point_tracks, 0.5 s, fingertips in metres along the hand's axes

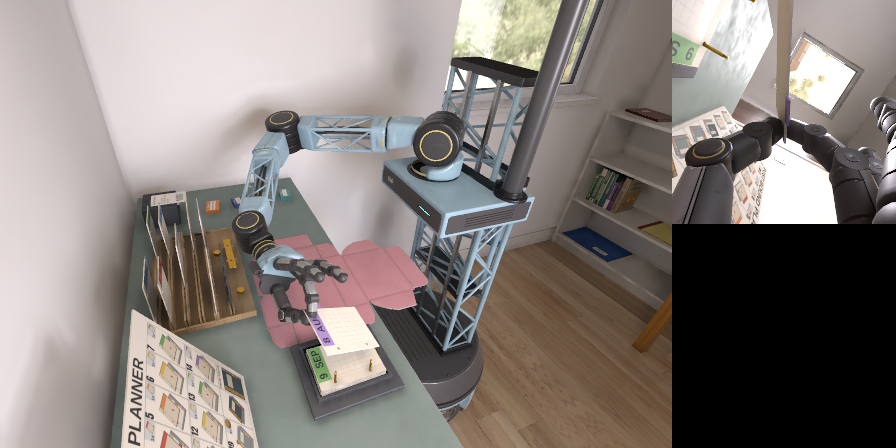R -57 174 723, 54 56 -63, 45 -83 -34, 0, tips 0 -11 175, 30 94 176, 0 8 177, -30 96 176. Base. Camera 717, 3 -84 -55
0: (279.3, 272.0, 0.798)
1: (304.3, 314.4, 0.726)
2: (308.5, 306.9, 0.719)
3 thumb: (0.000, -0.011, 0.175)
4 index: (0.030, 0.094, 0.176)
5 middle: (0.000, 0.008, 0.177)
6 ring: (-0.030, 0.096, 0.176)
base: (0.000, 0.000, 0.000)

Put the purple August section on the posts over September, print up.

0: (286.9, 283.9, 0.840)
1: (306.7, 327.2, 0.765)
2: (307.9, 321.1, 0.753)
3 thumb: (0.000, 0.008, 0.166)
5 middle: (0.000, -0.020, 0.161)
6 ring: (-0.030, 0.095, 0.176)
